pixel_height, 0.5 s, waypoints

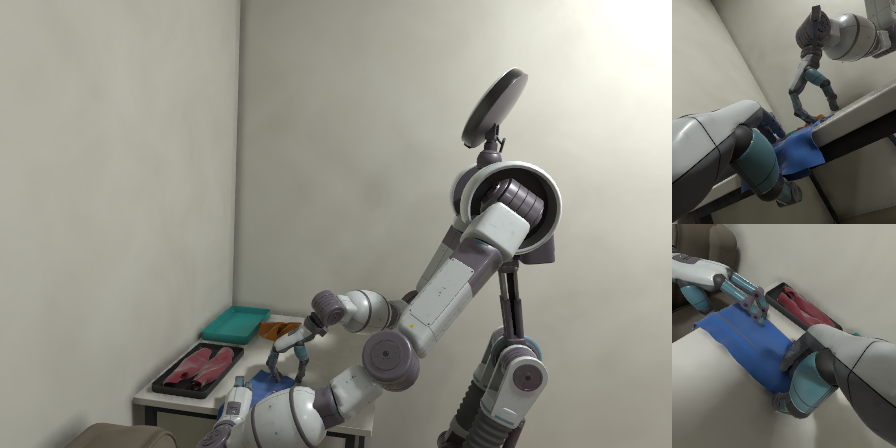R -108 679 1332, 3 100 0, -100 3 9, 42, tips 21 27 153, 30 89 155, 5 89 154. L -217 719 1200, -4 60 80, 5 80 -60, 89, tips 21 -3 153, 29 -113 154, 5 -113 154. Base. Camera 704, 1 14 99, 100 -6 0

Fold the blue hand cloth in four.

R287375025500500500501t500500500i500500500m500500500 L241407004500500500501t500500500i500500500m500500500 B500500500
